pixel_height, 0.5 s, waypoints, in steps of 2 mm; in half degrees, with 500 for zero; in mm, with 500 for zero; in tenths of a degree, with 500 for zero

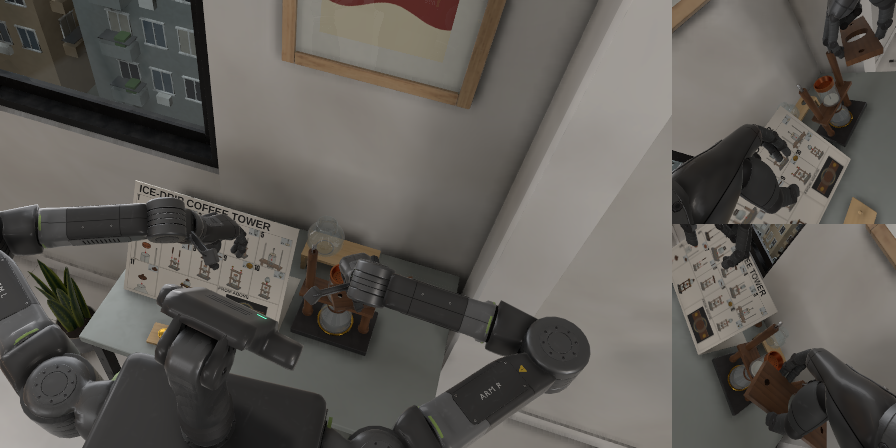R 126 992 650, 17 99 4, -22 0 98, 52, tips 16 13 125, 24 81 125, 6 81 125, -10 43 56, -22 42 51. L -147 998 728, 2 100 1, -70 2 -71, 40, tips 14 -19 124, 24 -74 126, 6 -74 125, -10 -41 66, -22 -39 59. Base. Camera 2037, 7 76 64, 100 -9 0

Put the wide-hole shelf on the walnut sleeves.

R329243549500546500485t501527495i499485498m499486497r500499500l500500500 L181284480499486501501t500500500i500500500m500500500r500500500l500500500 B500500500
